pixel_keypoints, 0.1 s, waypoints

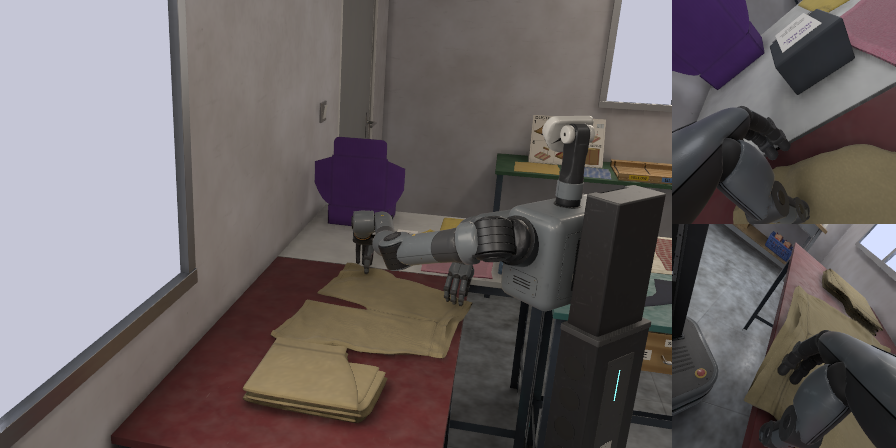R 396 228 2134, -4 95 31, -46 26 -85, 58, tips 17 10 124, 27 84 124, 6 84 124, -16 84 121. L 108 144 2356, -2 95 32, -8 32 -94, 60, tips 17 -9 124, 27 -85 125, 6 -85 125, -16 -85 121. Base. Camera 911, 3 -95 -32

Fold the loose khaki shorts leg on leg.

R627556501626602499620614503t500500500i500500500m500500500r500500500 L531514501529569498530555503t500500500i500501500m500500500r500500500 B500500500
